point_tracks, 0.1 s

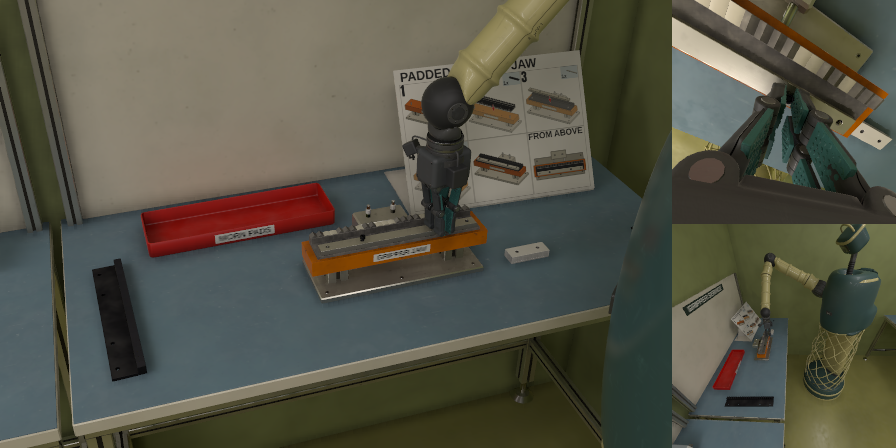R 188 -6 1495, 1 84 55, 86 -28 42, 9. Camera 936, -1 -84 -55
0: (442.7, 161.3, 1.429)
1: (432.3, 221.8, 1.489)
2: (445.2, 217.3, 1.501)

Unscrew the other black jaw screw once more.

0: (443.6, 160.8, 1.430)
1: (435.7, 221.1, 1.490)
2: (443.6, 217.0, 1.501)
